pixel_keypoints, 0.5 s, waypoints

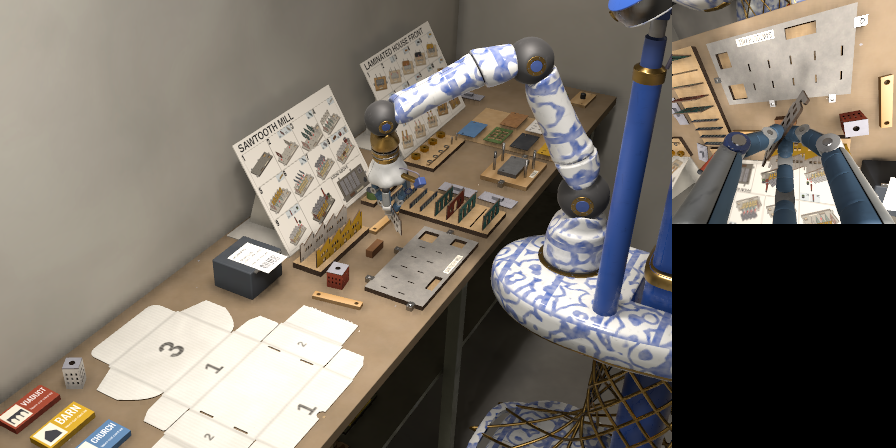R 126 -37 1997, 12 73 67, -94 31 -17, 0, tips 0 -9 147, 6 5 146, -6 5 146. Base. Camera 1180, -1 -85 -53

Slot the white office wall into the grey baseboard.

R577448525587492531580503527t500516492i485489490m515490490 B500500500
